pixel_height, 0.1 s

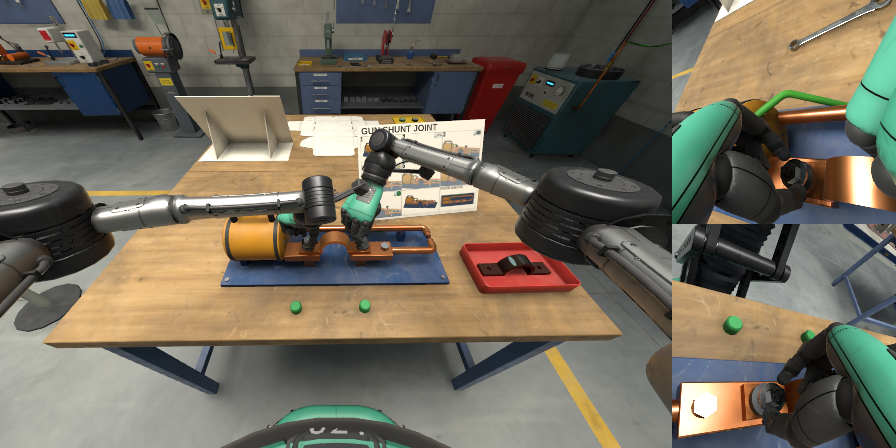R 68 418 376, -2 100 -1, -51 -1 -86, 14, tips 15 26 124, 15 67 126, 6 43 74, -10 40 66, -22 39 60. L -71 418 374, 1 100 1, 56 0 -83, 15, tips 15 -26 125, 15 -67 125, 7 -44 74, -10 -40 66, -22 -39 59. Base. Head 0 42. Camera 520, 0 70 71, 100 0 0

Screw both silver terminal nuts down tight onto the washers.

R362236103501493498499t500500500i500500500m500500500r500500500l500500500 L307237102499491502499t500500500i500500500m500500500r500500500l501500500
